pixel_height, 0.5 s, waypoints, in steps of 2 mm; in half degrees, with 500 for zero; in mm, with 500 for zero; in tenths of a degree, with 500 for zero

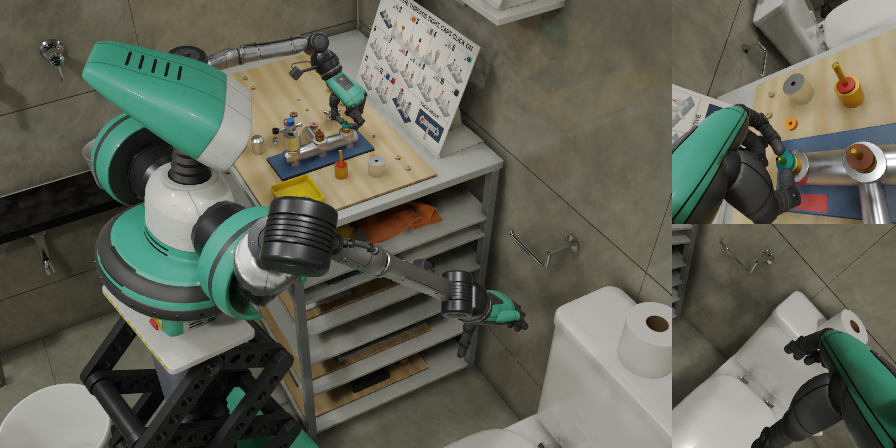R 233 1112 930, 1 100 0, 78 -1 63, 96, tips 15 -12 123, 21 106 124, 4 106 125, -13 107 122, -28 104 102. L -11 1136 1641, 0 100 0, -79 0 61, 8, tips 17 -31 107, 18 -62 108, 7 -45 63, -10 -43 56, -22 -42 51. Base. Camera 2045, -2 67 75, 100 4 0

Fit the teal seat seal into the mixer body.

R484334466500500500500 L346123459500500500504t500503500i500497500m500500500r500501501l500500500 B500500500
